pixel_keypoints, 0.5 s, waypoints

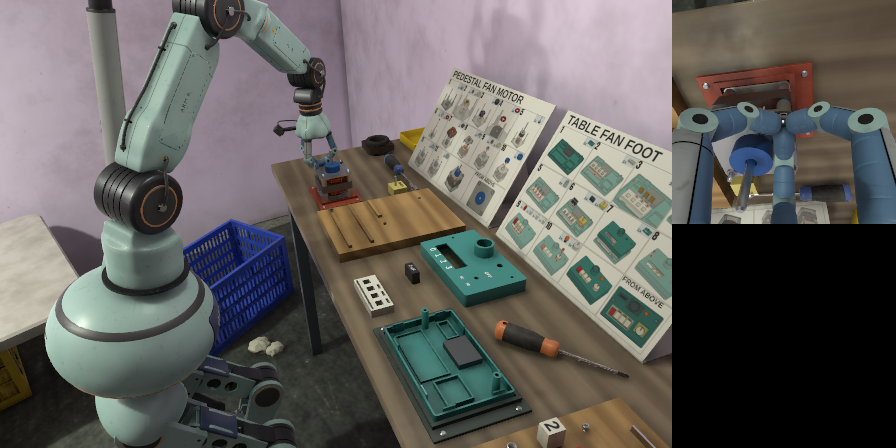R -50 -156 1380, 9 86 50, 35 -50 79, 4, tips 0 -12 133, 10 5 133, -7 4 133. Base. Camera 633, -9 -86 -50

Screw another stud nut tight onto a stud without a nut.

R476349501482416498480410504t500500500i500500501m500500500 B500500500
